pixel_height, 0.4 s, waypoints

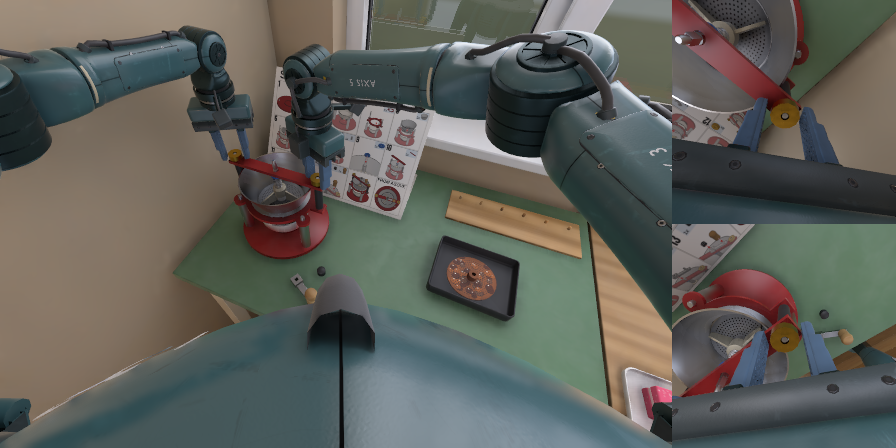R -38 416 439, 1 100 -1, 67 -1 -75, 37. L -221 417 514, -1 100 -1, -99 -1 -13, 37. Base. Head 1 53. Camera 623, 0 79 61, 100 0 0

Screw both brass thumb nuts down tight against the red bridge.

R316176206500400500500 L234152206501400500500 B500500500 E500500
